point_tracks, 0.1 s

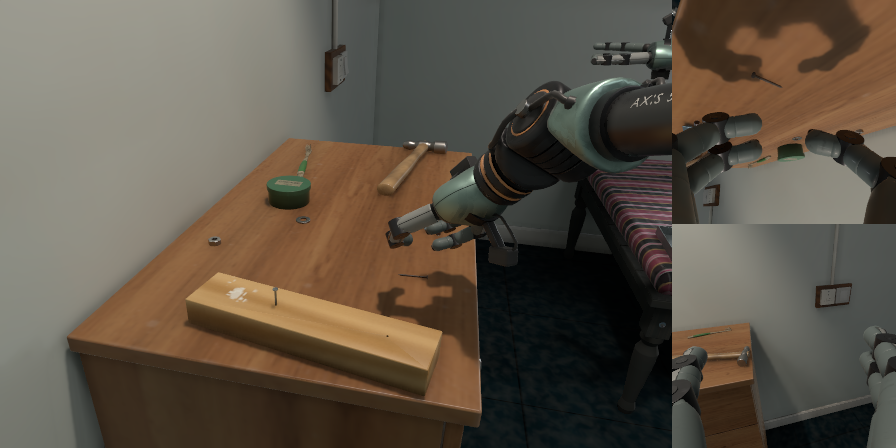R 560 -358 1055, -90 -14 42, 44 -40 80, 126, tips 0 -75 146, 12 74 147, -12 74 147. L 103 22 632, -42 44 79, -87 6 -50, 32, tips 0 25 129, 12 -24 131, -12 -24 131. Camera 1311, 1 -90 -44
0: (665.1, 54.7, 1.004)
1: (598.2, 59.3, 0.996)
2: (599.1, 50.7, 1.114)
3: (0.000, -0.075, 0.146)
4: (0.012, 0.074, 0.147)
5: (-0.012, 0.074, 0.147)
10: (477.1, 193.9, 0.537)
11: (399.7, 241.7, 0.619)
12: (431.6, 238.4, 0.644)
13: (0.000, 0.025, 0.129)
14: (0.012, -0.024, 0.131)
15: (-0.012, -0.024, 0.131)

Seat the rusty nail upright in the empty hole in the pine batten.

0: (665.0, 54.8, 1.004)
1: (598.2, 59.4, 0.996)
2: (599.1, 50.7, 1.114)
10: (477.9, 189.6, 0.544)
11: (404.6, 247.9, 0.619)
12: (433.5, 239.9, 0.648)
